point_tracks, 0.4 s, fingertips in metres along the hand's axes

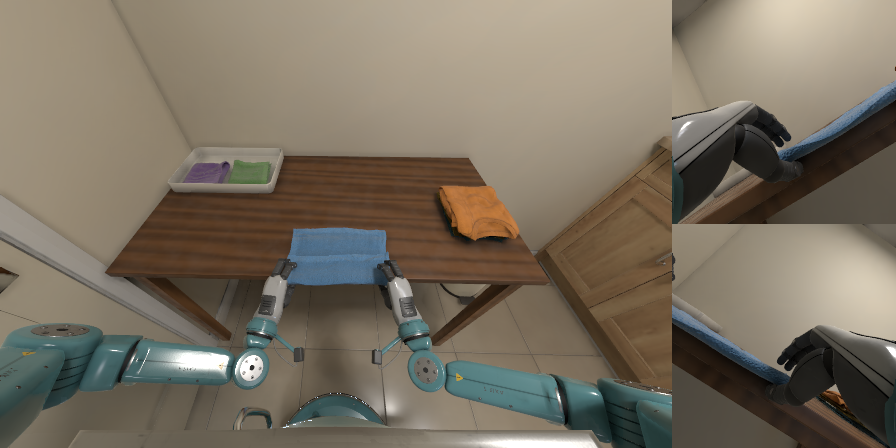R 122 139 592, -21 -23 95, 0 -97 -23, 35, tips 15 22 124, 21 72 125, 4 73 125. L -116 135 594, 20 -23 95, 1 97 23, 36, tips 15 -21 124, 21 -71 125, 4 -72 125. Base. Head 0 49. Camera 1353, 0 -66 -75
0: (403.8, 301.0, 0.478)
1: (380.6, 285.1, 0.598)
2: (381.6, 265.9, 0.586)
3 thumb: (0.015, 0.022, 0.124)
4 index: (0.021, 0.072, 0.125)
5 middle: (0.004, 0.073, 0.125)
10: (269.5, 299.0, 0.480)
11: (291.7, 283.6, 0.600)
12: (290.7, 264.2, 0.587)
13 thumb: (0.015, -0.021, 0.124)
14 index: (0.021, -0.071, 0.125)
15 middle: (0.004, -0.072, 0.125)
base: (0.000, 0.000, 0.000)
head: (-0.001, 0.849)

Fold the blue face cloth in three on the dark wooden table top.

0: (403.8, 303.9, 0.478)
1: (380.7, 284.8, 0.597)
2: (381.5, 270.9, 0.587)
3 thumb: (0.015, 0.030, 0.124)
4 index: (0.021, 0.063, 0.125)
5 middle: (0.004, 0.063, 0.125)
10: (269.5, 302.1, 0.480)
11: (291.6, 283.3, 0.599)
12: (290.8, 269.6, 0.590)
13 thumb: (0.015, -0.030, 0.124)
14 index: (0.021, -0.062, 0.125)
15 middle: (0.004, -0.062, 0.125)
head: (0.001, 0.850)
